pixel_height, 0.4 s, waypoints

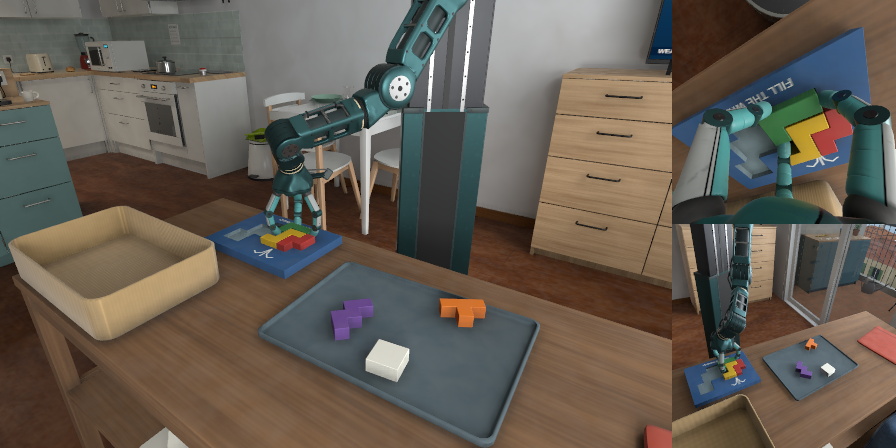R -109 435 942, -1 100 -1, -8 -1 -100, 66, tips 0 -26 152, 45 26 153, -40 23 152. Base. Camera 475, -1 42 91, 100 2 0

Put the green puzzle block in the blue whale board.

R295225040499501500532t500480499i511506500m482510499 B500500500
